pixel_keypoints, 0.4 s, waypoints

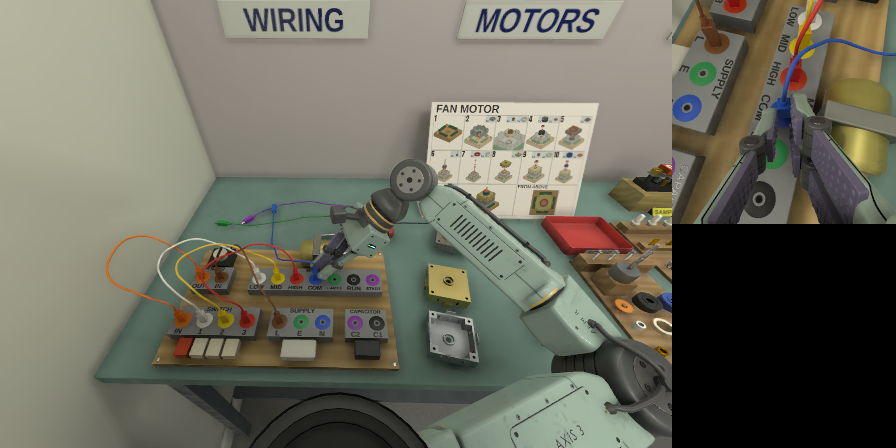R -23 91 544, -63 66 41, -24 -67 71, 10. Base. Camera 504, 0 -73 -69

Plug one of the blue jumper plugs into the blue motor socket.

R527509502490578491485552511 B500500500
